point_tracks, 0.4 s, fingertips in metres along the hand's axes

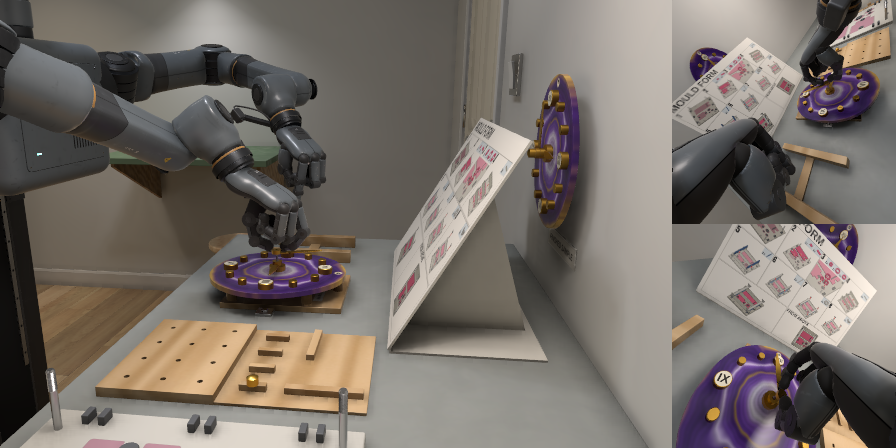R -92 43 860, 0 97 24, 94 8 -32, 1, tips 15 33 108, 25 56 109, 6 45 63, -13 42 57. L -72 -56 1081, -1 97 25, -68 -19 71, 0, tips 23 -44 81, 24 -48 124, 6 -44 75, -13 -40 67. Base. Camera 313, 0 -97 -25
0: (274.2, 174.5, 0.832)
1: (270.1, 250.2, 0.864)
2: (282.3, 251.5, 0.857)
3 thumb: (0.015, 0.033, 0.108)
4 index: (0.025, 0.056, 0.109)
5 middle: (0.006, 0.045, 0.063)
6 ring: (-0.013, 0.042, 0.057)
10: (297.8, 132.6, 1.051)
11: (295.2, 193.7, 1.088)
12: (301.7, 195.2, 1.074)
13 thumb: (0.023, -0.044, 0.081)
14 index: (0.024, -0.048, 0.124)
15 middle: (0.006, -0.044, 0.075)
16 ring: (-0.013, -0.040, 0.067)
base: (0.000, 0.000, 0.000)

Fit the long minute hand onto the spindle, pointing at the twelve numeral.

0: (274.5, 175.9, 0.834)
1: (271.5, 250.9, 0.868)
2: (281.1, 253.2, 0.856)
3 thumb: (0.020, 0.048, 0.100)
4 index: (0.024, 0.043, 0.101)
6 ring: (-0.013, 0.043, 0.057)
10: (297.9, 132.6, 1.051)
11: (295.3, 193.7, 1.088)
12: (301.8, 195.2, 1.074)
14 index: (0.023, -0.046, 0.124)
